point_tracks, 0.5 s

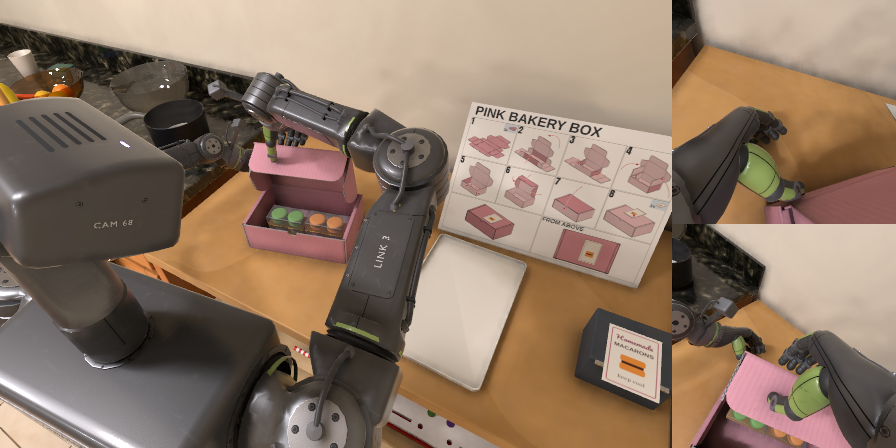R -125 -163 885, -13 63 76, 29 -71 64, 41, tips 16 21 124, 21 77 125, 4 77 125, -12 77 121, -28 79 109. L -128 -121 1092, 75 64 14, -29 51 -81, 70, tips 15 -4 124, 21 -89 125, 4 -90 125, -13 -90 121, -28 -92 108. Base. Camera 714, -7 -72 -69
0: (279.3, 101.1, 0.793)
1: (272.3, 156.9, 0.865)
2: (282.8, 140.4, 0.904)
3: (0.016, 0.021, 0.124)
4: (0.021, 0.077, 0.125)
5: (0.004, 0.077, 0.125)
6: (-0.012, 0.077, 0.121)
7: (-0.028, 0.079, 0.109)
10: (253.0, 148.6, 1.075)
11: (281.0, 185.8, 1.056)
12: (293.8, 171.5, 1.129)
13: (0.015, -0.004, 0.124)
14: (0.021, -0.089, 0.125)
15: (0.004, -0.090, 0.125)
16: (-0.013, -0.090, 0.121)
17: (-0.028, -0.092, 0.108)
base: (0.000, 0.000, 0.000)

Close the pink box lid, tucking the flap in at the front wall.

0: (264.9, 163.5, 0.778)
1: (269.3, 199.0, 0.884)
2: (276.6, 174.6, 0.901)
3: (0.015, 0.018, 0.124)
4: (0.021, 0.073, 0.126)
5: (0.004, 0.073, 0.126)
6: (-0.012, 0.074, 0.121)
7: (-0.028, 0.076, 0.109)
10: (252.9, 148.7, 1.075)
11: (281.0, 185.8, 1.055)
12: (293.8, 171.6, 1.128)
14: (0.021, -0.089, 0.126)
16: (-0.013, -0.090, 0.122)
17: (-0.028, -0.092, 0.109)
